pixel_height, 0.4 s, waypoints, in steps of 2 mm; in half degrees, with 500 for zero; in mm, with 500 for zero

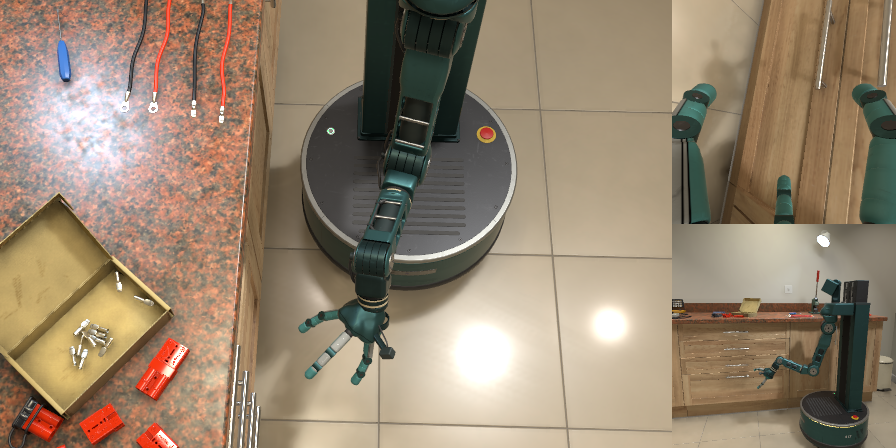R -28 1663 501, -64 58 -51, -76 -57 30, 148, tips 0 -84 153, 73 42 152, -73 42 152. Camera 2096, 0 90 43, 100 0 0

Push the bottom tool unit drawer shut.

done
